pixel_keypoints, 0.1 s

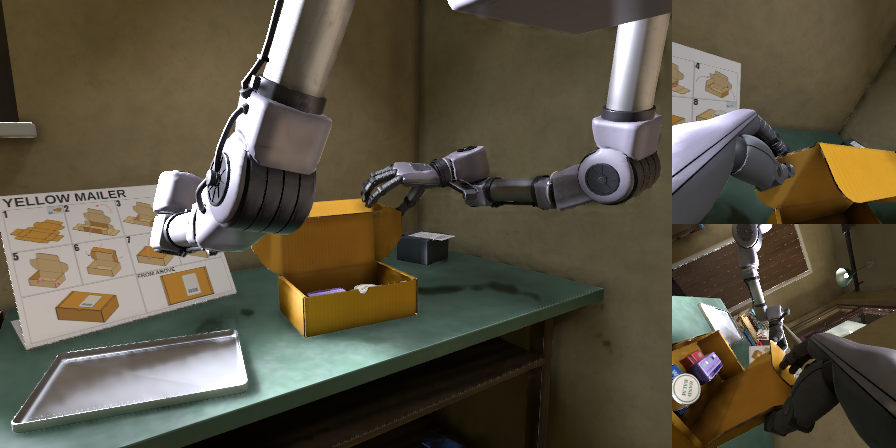R 103 -34 968, -65 71 29, -71 -42 -56, 66, tips 13 9 126, 24 88 127, 5 92 125, -15 91 121, -37 91 108. L -145 4 901, 75 44 50, 45 21 -87, 0, tips 15 -41 124, 21 -54 125, 5 -53 125, -11 -50 122, -28 -49 109. Base. Camera 1109, -3 -99 -17

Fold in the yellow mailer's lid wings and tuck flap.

R585421490557491492531461496t502498499i500501499m500500500r500498500l500498501 L377463499431506496428502502t501473487i499516493m500505498r501507496l500501499 B500500500
